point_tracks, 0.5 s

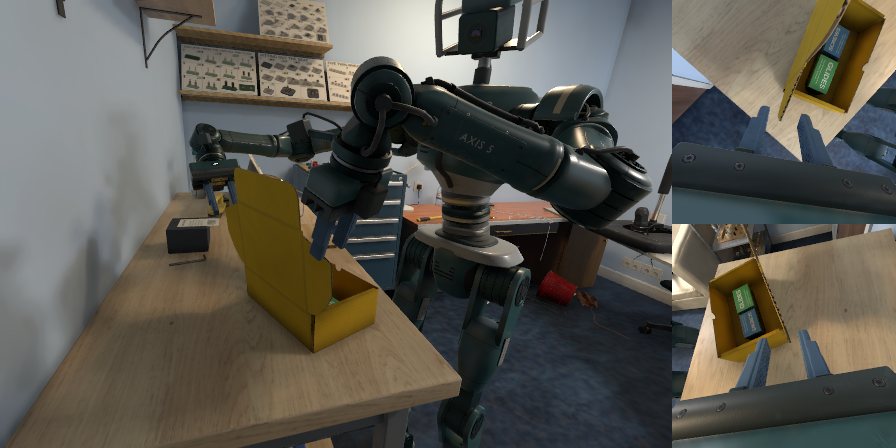R -249 -38 743, 38 84 -38, -87 19 -46, 36. L -9 28 455, -26 78 57, 65 -29 70, 36. Base. Camera 1267, 5 -95 -29
0: (212.5, 165.3, 0.789)
1: (237.5, 204.2, 0.756)
2: (212.4, 208.2, 0.731)
10: (354.3, 167.2, 0.388)
11: (341.4, 236.6, 0.475)
12: (314.7, 249.9, 0.436)
base: (0.000, 0.000, 0.000)

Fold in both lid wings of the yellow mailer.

0: (216.4, 179.3, 0.777)
1: (239.6, 219.8, 0.742)
2: (221.9, 223.4, 0.723)
10: (347.0, 196.4, 0.417)
11: (333.2, 258.7, 0.499)
12: (315.2, 269.2, 0.470)
